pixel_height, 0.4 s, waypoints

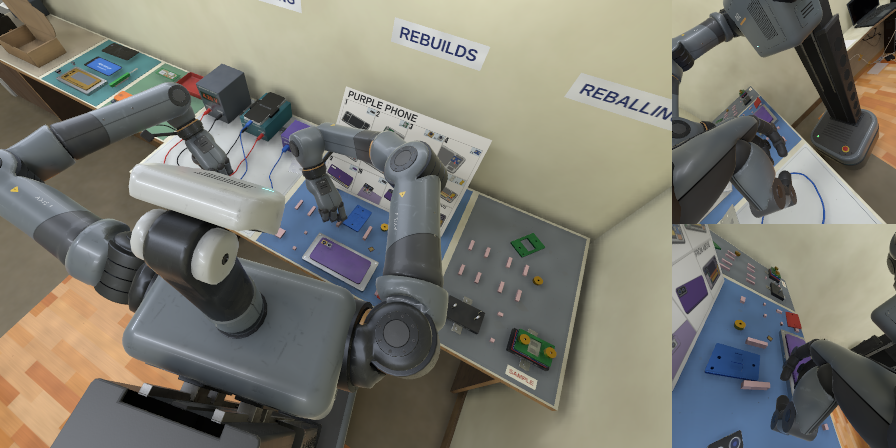R -6 790 520, -1 100 -2, 49 -1 -87, 10, tips 17 28 107, 26 65 110, 6 44 75, -13 40 67. L -319 698 564, -1 100 -1, -76 0 65, 9, tips 17 -28 108, 26 -64 109, 6 -44 75, -13 -40 67. Base. Camera 843, 1 85 52, 100 -1 0

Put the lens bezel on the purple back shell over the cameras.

R327201034501440500499t500499500i500500499m500500499r500500500 L216181145500500500501t500500500i500500500m500500499r500500500 B500500500
